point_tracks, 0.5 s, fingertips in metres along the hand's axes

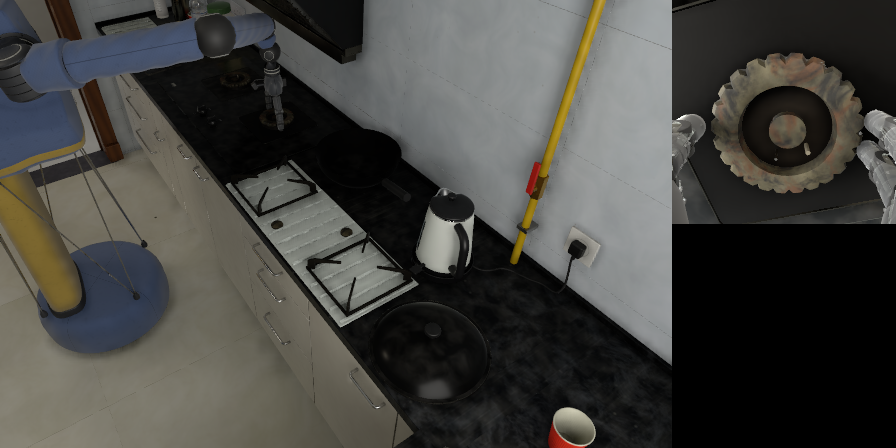R -239 -437 2063, 1 74 68, -28 -65 71, 142, tips 0 -83 177, 15 82 178, -15 81 178. Base. Camera 1114, -1 -74 -68
0: (272.7, 86.4, 1.982)
1: (279.5, 124.2, 2.006)
2: (271.5, 104.0, 2.121)
3 thumb: (0.000, -0.083, 0.177)
4 index: (0.015, 0.082, 0.178)
5 middle: (-0.015, 0.081, 0.178)
base: (0.000, 0.000, 0.000)

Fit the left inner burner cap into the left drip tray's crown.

0: (271.9, 79.6, 1.945)
1: (278.9, 116.5, 1.978)
2: (270.5, 99.5, 2.075)
3 thumb: (0.000, -0.071, 0.177)
4 index: (0.015, 0.069, 0.178)
5 middle: (-0.015, 0.069, 0.178)
base: (0.000, 0.000, -0.001)
